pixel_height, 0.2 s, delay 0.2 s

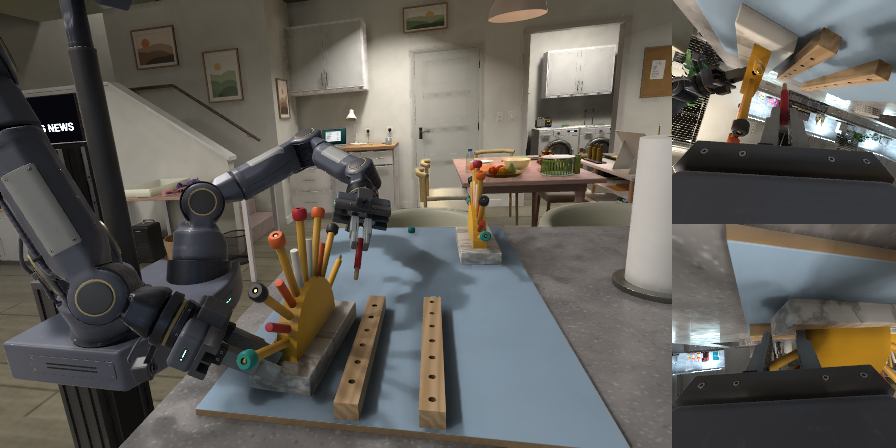R -107 307 486, 84 54 7, -8 -1 100, 30. L 29 224 730, -11 41 -91, 97 24 -1, 11. Base. Camera 361, -2 25 97, 100 7 0

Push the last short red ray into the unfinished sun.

R270370042498500505501 L338244130475512500490 B500500500
